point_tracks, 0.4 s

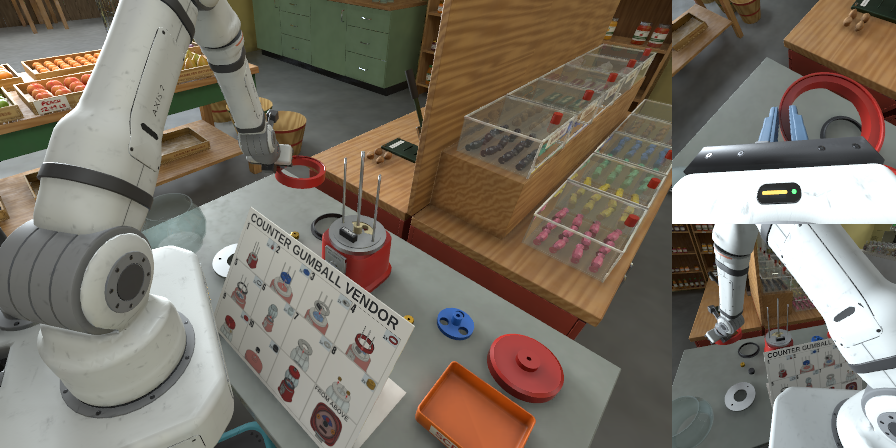R -164 -171 1033, 5 8 100, 99 9 -6, 15. Base. Camera 722, 2 -78 -63
0: (267.3, 151.3, 0.914)
1: (271.3, 162.4, 1.034)
2: (283.2, 163.3, 1.032)
base: (0.000, 0.000, 0.000)

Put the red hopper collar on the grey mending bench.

0: (256.1, 174.9, 0.987)
1: (262.4, 182.8, 1.107)
2: (269.0, 183.1, 1.107)
